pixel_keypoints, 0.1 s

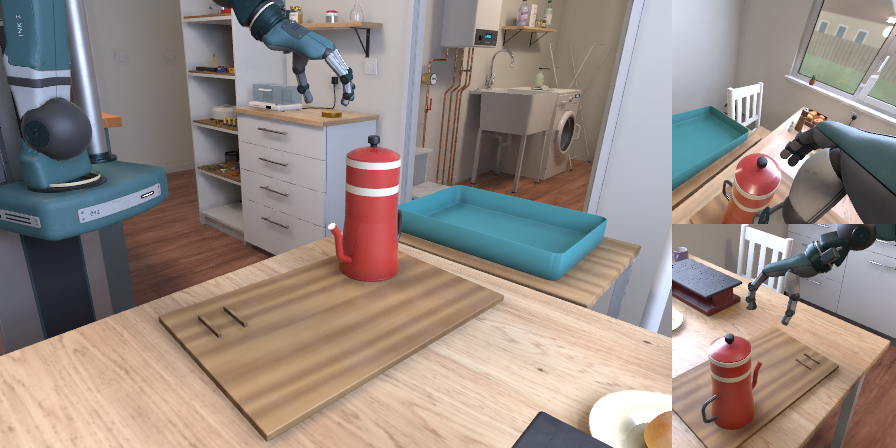R -15 -225 803, 28 76 59, 82 14 -56, 70, tips 15 4 124, 21 89 125, 4 89 125. Camera 1162, 2 -94 -35

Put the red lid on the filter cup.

R466204502468308500507307503t500499500i500500500m500500500
